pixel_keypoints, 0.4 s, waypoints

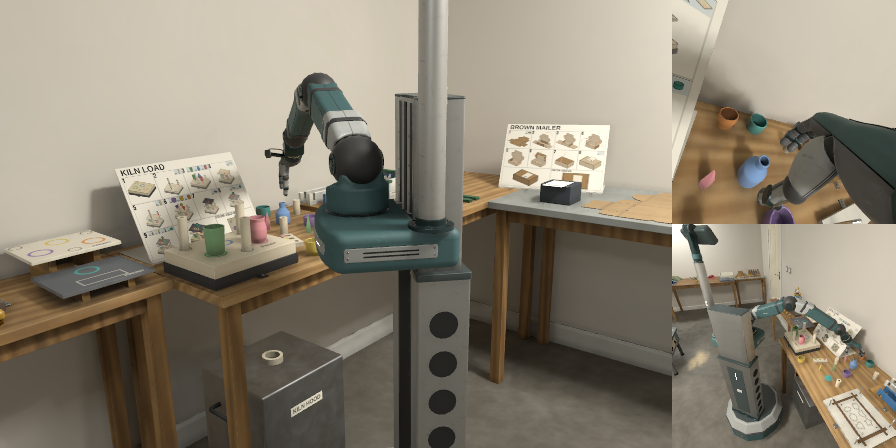R -179 -123 2028, -7 94 32, -18 -33 93, 68, tips 15 5 125, 21 88 125, 4 88 125. Base. Camera 1326, -3 -97 -25

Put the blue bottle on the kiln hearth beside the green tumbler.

R443400512447455513442445512t500500500i500501500m500500500 B500500500
